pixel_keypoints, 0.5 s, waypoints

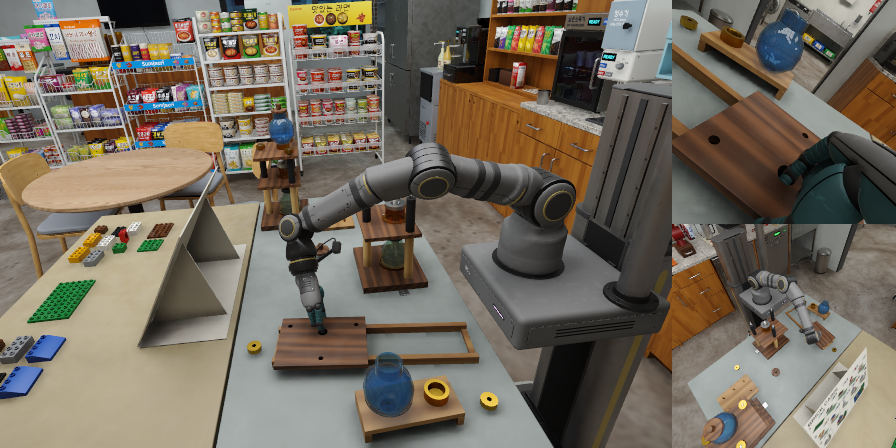R -29 217 865, 26 86 44, -2 47 -88, 18, tips 13 18 104, 13 61 105, 5 37 59. Base. Camera 615, -5 -89 -46

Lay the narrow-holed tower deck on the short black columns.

R476533487492598477490607492t502524492i503476492m500500496 B500500500
